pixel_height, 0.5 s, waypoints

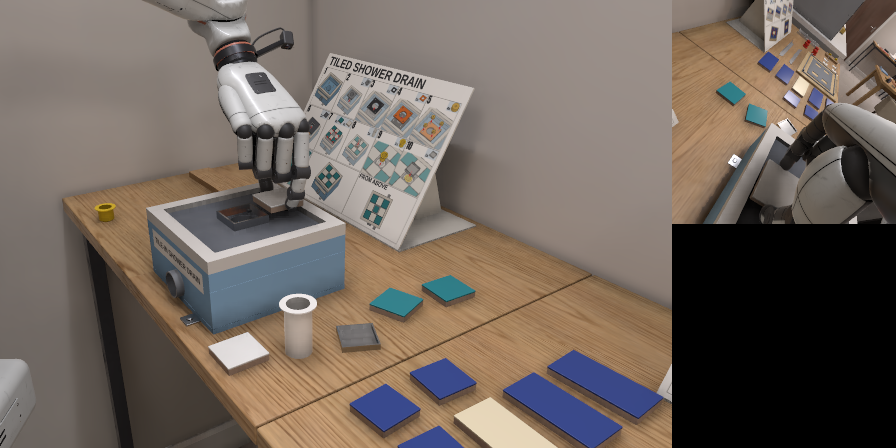R -84 356 915, -1 100 1, 58 1 -81, 33, tips 21 28 177, 21 102 178, 9 63 90, -14 60 80, -31 59 72. Base. Camera 492, 0 41 91, 100 -1 0

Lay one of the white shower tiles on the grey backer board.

R277193133500500500484t501513498i501488498m500500500r500500500l501500500 B500500500
